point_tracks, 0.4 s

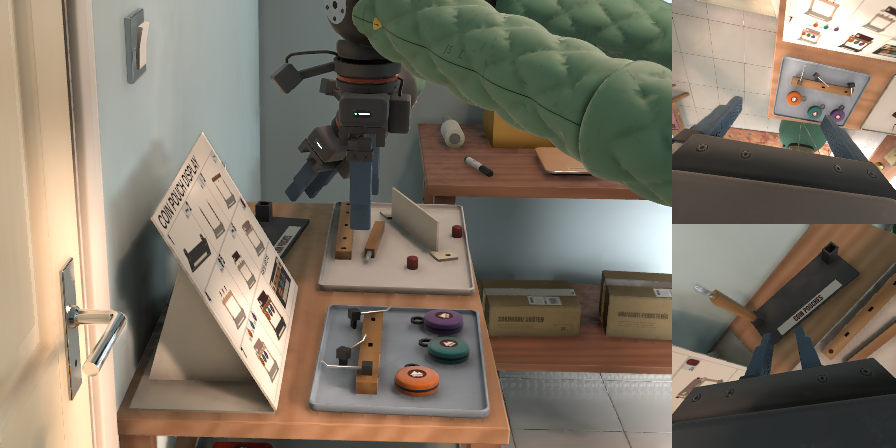R -48 -50 1646, -55 63 55, 62 -13 77, 32. L 31 -26 1189, -1 95 32, 10 -32 94, 110. Camera 611, 1 -95 -33
0: (348.2, 134.2, 1.580)
1: (291.0, 190.8, 1.626)
2: (313.5, 187.1, 1.666)
10: (366.0, 87.5, 1.150)
11: (368.7, 181.3, 1.250)
12: (358.9, 218.4, 1.128)

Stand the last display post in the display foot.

0: (356.7, 134.2, 1.592)
1: (310.9, 192.9, 1.655)
2: (339.6, 190.7, 1.684)
10: (366.0, 87.8, 1.150)
11: (368.6, 181.6, 1.250)
12: (358.8, 218.6, 1.128)
